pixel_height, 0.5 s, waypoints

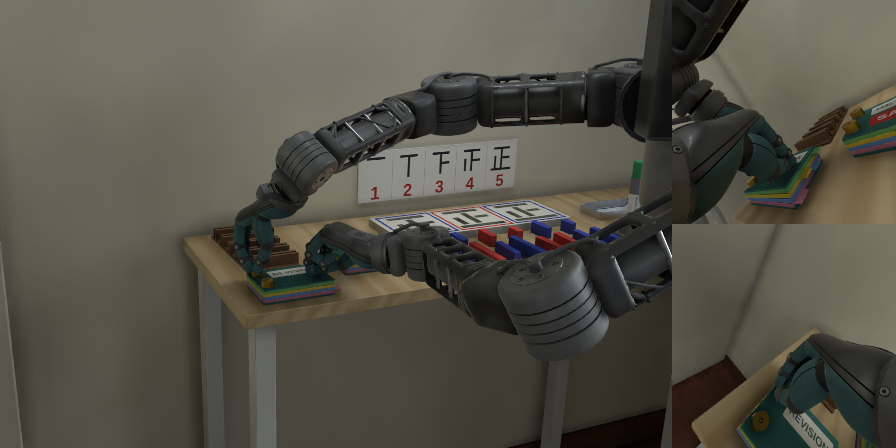R -126 497 1320, -1 100 -2, -69 0 72, 3, tips 16 41 122, 23 53 122, 6 65 127, -10 41 58. L -24 504 1332, -58 74 35, 63 67 -38, 0, tips 15 -48 122, 25 -50 126, 7 -51 126, -10 -41 62. Base. Camera 541, 0 30 95, 100 -2 0

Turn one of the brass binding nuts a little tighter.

R258268040500527499497t501508497i500499500m500489495r500502497 L316272031499500499500t500500500i498506498m500506497r500500500 B500500500
